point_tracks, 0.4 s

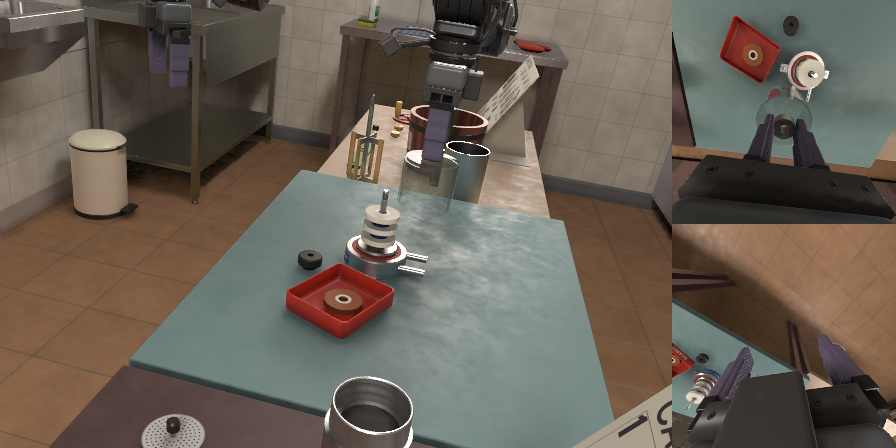R -297 -267 1069, -12 90 43, -55 -42 73, 94. L 142 -110 872, -12 90 42, 27 -38 89, 29. Camera 492, 12 -90 -43
0: (166.8, 0.4, 1.018)
1: (178.4, 79.9, 1.028)
2: (156.1, 64.6, 1.110)
10: (450.2, 62.1, 0.822)
11: (435.8, 142.0, 0.894)
12: (431.4, 150.9, 0.851)

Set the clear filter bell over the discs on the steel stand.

0: (166.8, 0.3, 1.018)
1: (178.4, 79.9, 1.028)
2: (156.0, 64.6, 1.110)
10: (411.9, 46.2, 0.871)
11: (399.5, 125.2, 0.930)
12: (397.1, 128.3, 0.913)
